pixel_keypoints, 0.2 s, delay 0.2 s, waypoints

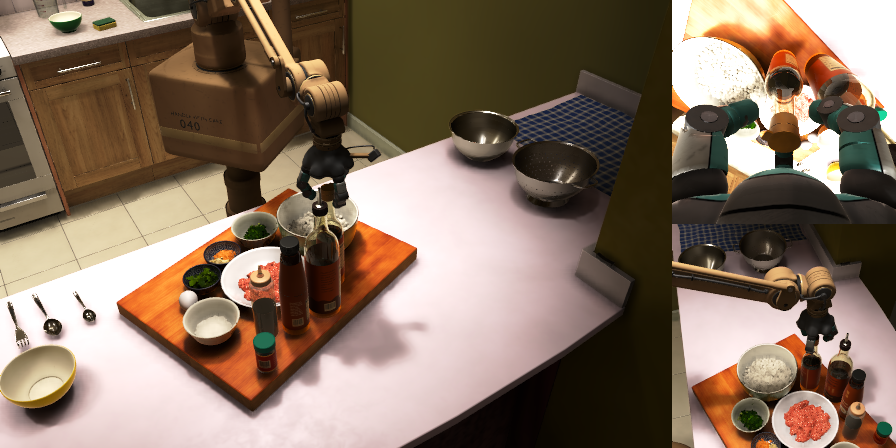R -16 -71 1372, 2 79 61, -52 53 -67, 56, tips 0 -38 119, 33 19 119, -33 19 119. Camera 1081, -2 -79 -61

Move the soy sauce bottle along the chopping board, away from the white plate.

R490380500500439498484462502t500505500i496498500m504498500
